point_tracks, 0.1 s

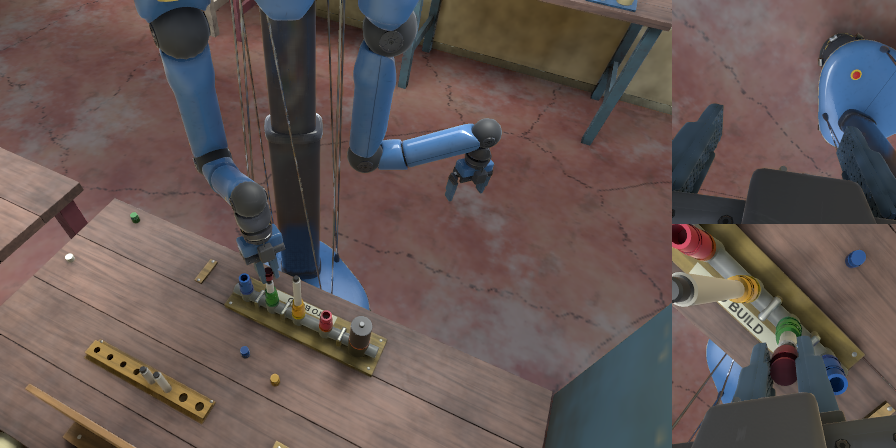R -162 121 1094, 9 77 63, -88 36 -31, 22. L 382 -97 1351, -3 62 79, -94 24 -22, 94. Base. Camera 1135, 3 -61 -79
0: (257.4, 235.4, 1.019)
1: (275.5, 269.7, 1.101)
2: (259.4, 276.6, 1.087)
10: (474.6, 161.1, 1.256)
11: (446.6, 194.7, 1.338)
12: (480.4, 186.1, 1.364)
base: (0.000, 0.000, 0.000)

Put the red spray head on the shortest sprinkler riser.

0: (257.7, 236.6, 1.022)
1: (271.7, 272.3, 1.101)
2: (263.6, 275.8, 1.094)
